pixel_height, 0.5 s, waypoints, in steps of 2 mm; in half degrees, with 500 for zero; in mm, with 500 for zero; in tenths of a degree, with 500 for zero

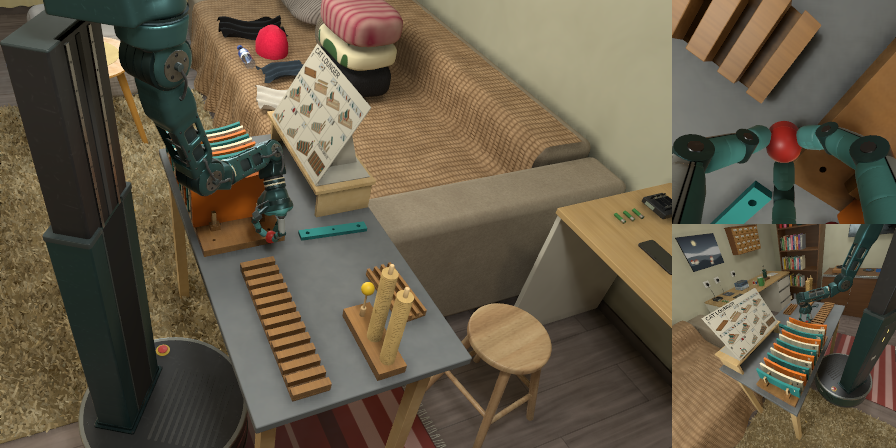R -53 1165 1251, -5 100 -6, -52 2 86, 24, tips 0 -21 152, 18 10 152, -17 10 152. Base. Camera 2014, 8 66 75, 99 -11 0

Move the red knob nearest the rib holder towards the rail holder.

R290233430500460500486t500512494i485491492m516491491 B500500500
